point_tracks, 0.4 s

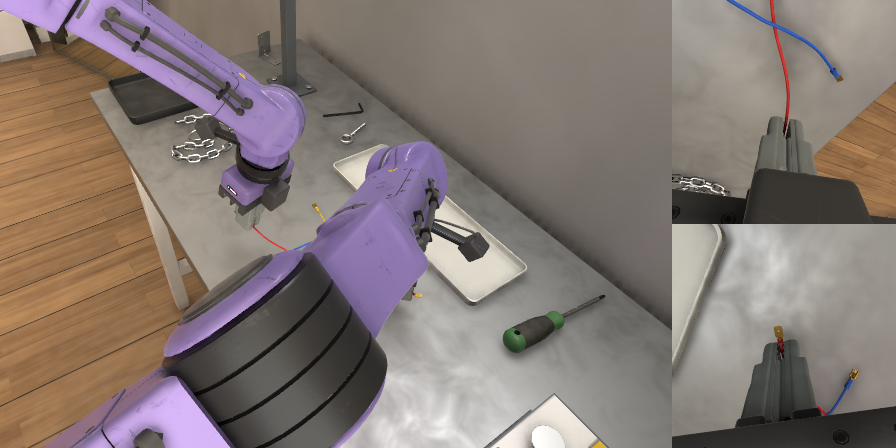R 96 92 699, 8 68 73, -28 71 -64, 4. L -136 -10 750, -28 55 79, -62 53 -59, 4. Camera 1431, 5 -69 -72
0: (404.0, 231.1, 0.612)
1: (403.7, 280.5, 0.707)
2: (400.4, 293.9, 0.691)
10: (258.8, 166.4, 0.656)
11: (241.2, 220.6, 0.743)
12: (252.5, 212.5, 0.757)

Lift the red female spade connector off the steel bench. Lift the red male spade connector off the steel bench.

0: (391.8, 202.5, 0.574)
1: (418.8, 254.6, 0.662)
2: (416.7, 266.8, 0.650)
10: (242.6, 126.7, 0.630)
11: (220.0, 183.4, 0.717)
12: (229.9, 177.1, 0.729)
